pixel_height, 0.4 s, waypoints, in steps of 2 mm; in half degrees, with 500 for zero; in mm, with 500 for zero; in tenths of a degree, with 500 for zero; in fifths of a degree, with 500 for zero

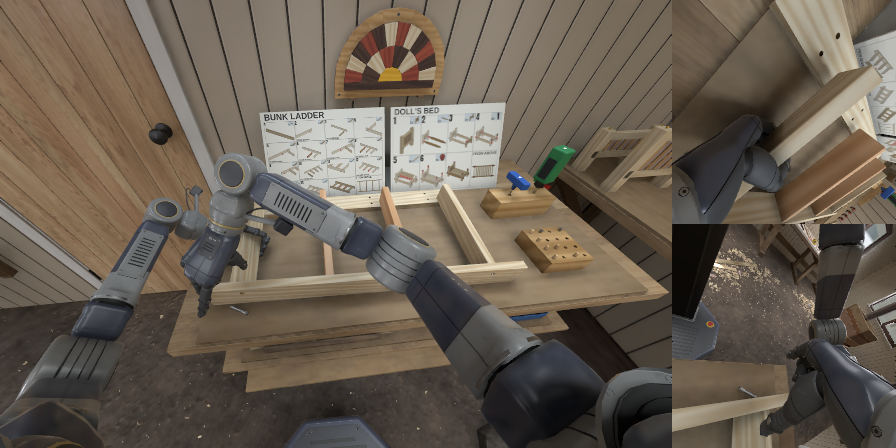R -225 439 256, -16 98 8, -44 0 -90, 71, tips 15 -12 123, 15 104 124, 6 43 74, -10 40 66, -22 39 60. L -197 504 455, 99 7 9, 9 -98 -19, 4, tips 17 -45 116, 20 -71 123, 4 -57 123, -12 -62 118, -27 -76 108. Base. Head -4 45. Camera 1395, 0 71 71, 100 0 0

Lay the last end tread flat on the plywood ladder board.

R222287478500500500492t500510502i500493501m500500500l500500500 L264234446501500501496t501477490i500530491m501508497r500503500l501509500 B500500500
